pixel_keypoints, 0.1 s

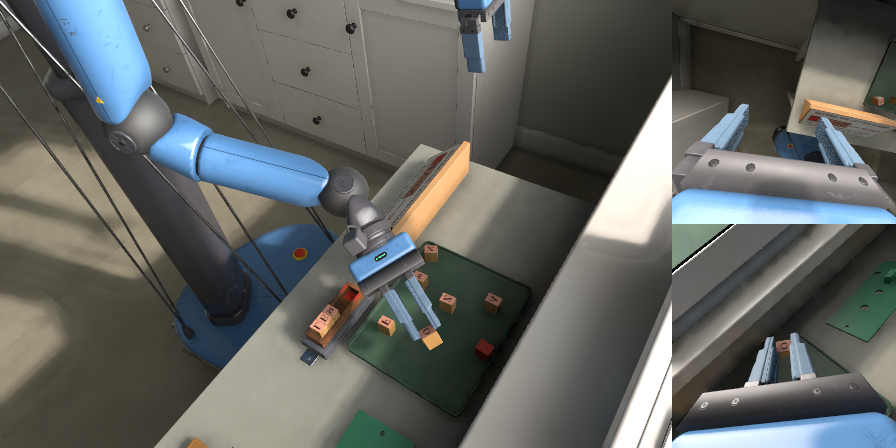R 119 139 691, 49 83 -26, -85 52 9, 21. L 265 -303 874, 29 68 67, -57 69 -46, 94. Base. Camera 737, -16 -64 -75

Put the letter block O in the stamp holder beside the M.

R538527505579639511566648512 B500500500
